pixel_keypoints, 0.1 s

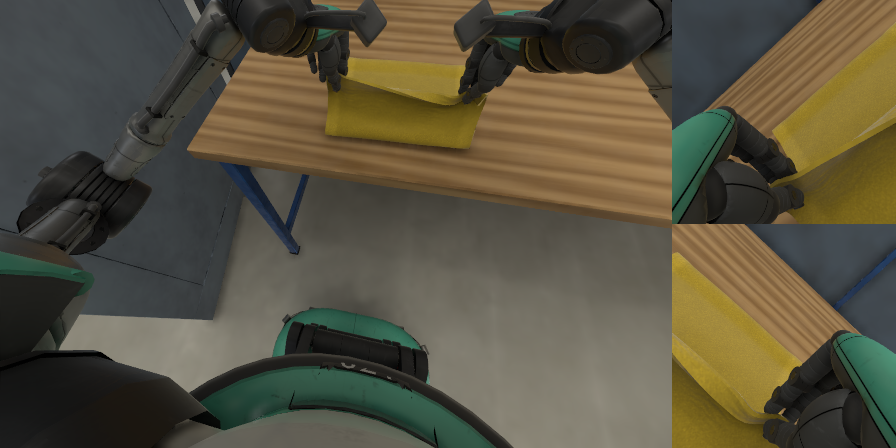R 217 -222 367, 7 18 98, 3 -98 17, 0, tips 15 33 124, 21 48 125, 4 46 125, -12 47 122, -28 49 110. L 2 -255 395, 14 19 97, -33 93 -14, 0, tips 16 -39 126, 21 -52 126, 6 -54 127, -13 -46 121, -28 -49 109. Base. Head 12 50. Camera 347, -6 -41 -91

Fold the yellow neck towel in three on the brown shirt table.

R685173504631305502630289502t506540479i497476487m502488493r500500500l500500500 L487167504498290503502276503t505453472i498525487m499517491 B532500500
